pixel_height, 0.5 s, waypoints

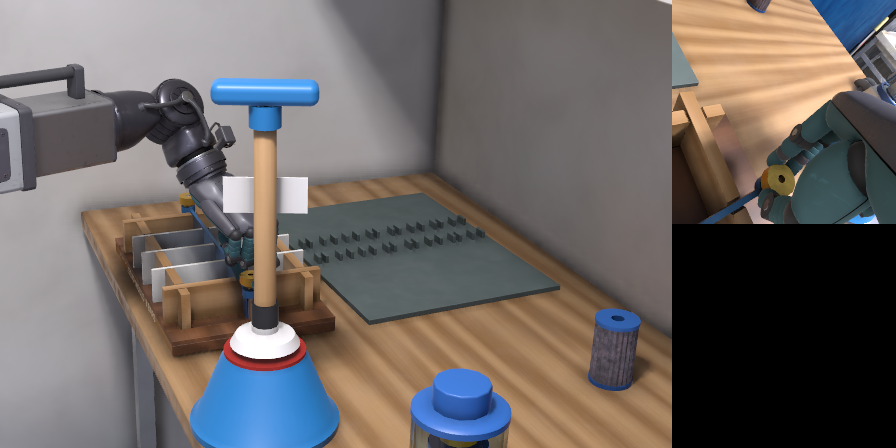R -95 591 1311, 3 100 2, 82 -1 -58, 18, tips 16 30 122, 24 62 123, 6 65 123, -8 28 67, -17 31 58. Base. Camera 683, 1 37 93, 100 -2 0

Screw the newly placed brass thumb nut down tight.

R250273092500543501501t500499500i500501500m500501500r500500500l500500500 B500500500
